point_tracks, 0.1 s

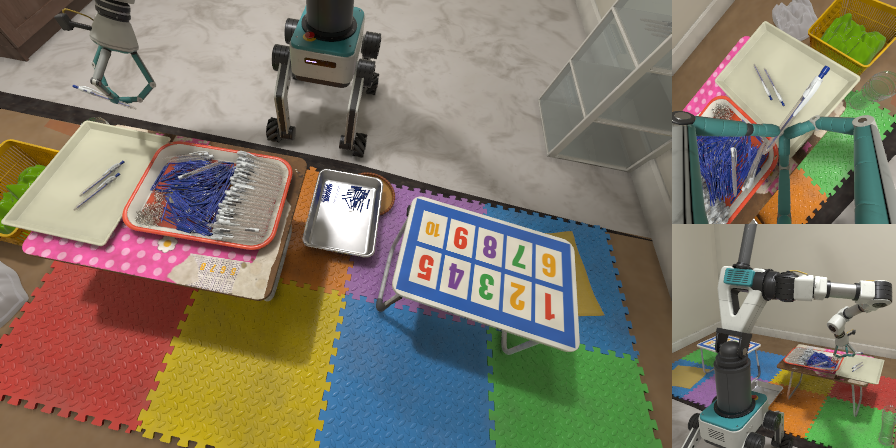R -536 -280 737, -35 76 55, -5 -60 80, 3, tips 0 -12 166, 4 4 167, -5 3 168. Base. Camera 709, 6 -46 -89
0: (115.0, 57.8, 0.671)
1: (115.3, 111.0, 0.728)
2: (120.3, 108.2, 0.746)
3: (0.000, -0.012, 0.166)
4: (0.004, 0.004, 0.167)
5: (-0.005, 0.003, 0.168)
base: (0.000, 0.000, 0.000)

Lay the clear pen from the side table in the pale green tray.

0: (115.2, 57.7, 0.671)
1: (115.8, 110.7, 0.729)
2: (120.1, 108.3, 0.745)
3: (0.000, -0.010, 0.165)
4: (0.001, 0.001, 0.165)
5: (-0.001, 0.000, 0.165)
base: (0.000, -0.028, 0.000)
